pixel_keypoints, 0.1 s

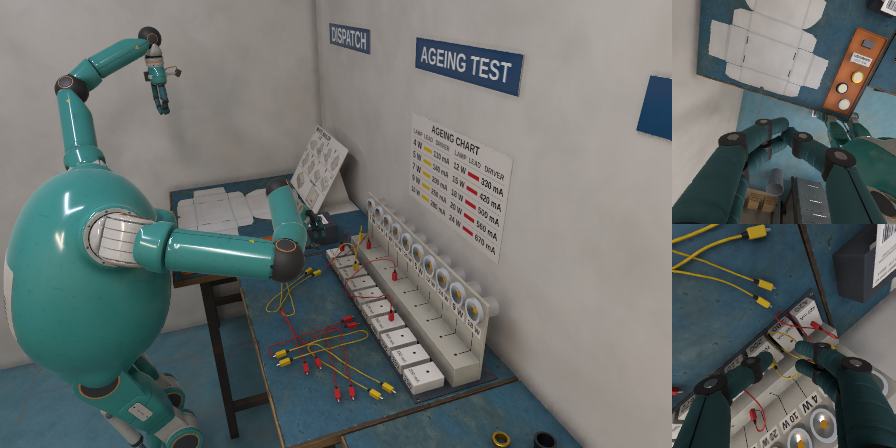R -55 48 1417, 42 59 69, 15 -80 59, 23, tips 0 -21 145, 12 20 146, -12 20 147. L -604 -402 1635, 3 89 45, 54 36 -76, 0, tips 0 6 145, 12 -3 146, -12 -3 146. Base. Camera 824, -3 -89 -45

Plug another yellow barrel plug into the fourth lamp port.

R465485516480535507478518516i500500500m500501500 L322276500329329497328327502t500498499i500501499m500501499 B500500500
